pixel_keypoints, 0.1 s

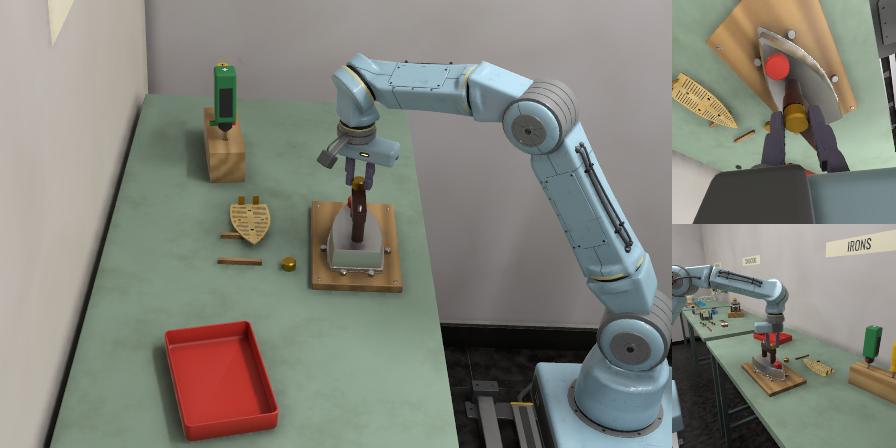R 31 -82 1952, -5 82 57, 93 25 -27, 24. Base. Camera 1165, 6 -83 -56

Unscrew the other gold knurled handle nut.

R519348497510435493521434500
